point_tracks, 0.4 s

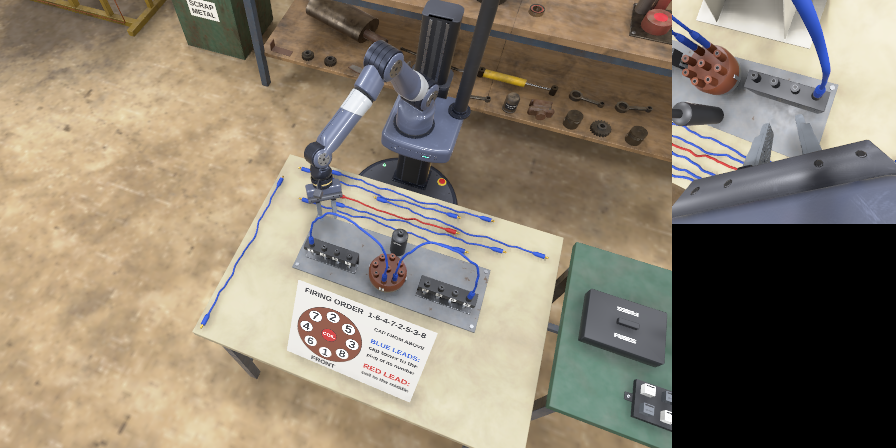R -27 -28 1551, 13 82 57, -98 20 -7, 34. Base. Camera 1529, -3 -49 -87
0: (321.8, 183.6, 1.483)
1: (335.0, 213.0, 1.553)
2: (319.0, 216.3, 1.549)
base: (0.000, 0.000, 0.000)

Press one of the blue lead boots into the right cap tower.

0: (345.1, 184.8, 1.471)
1: (353.4, 213.4, 1.551)
2: (337.1, 213.0, 1.554)
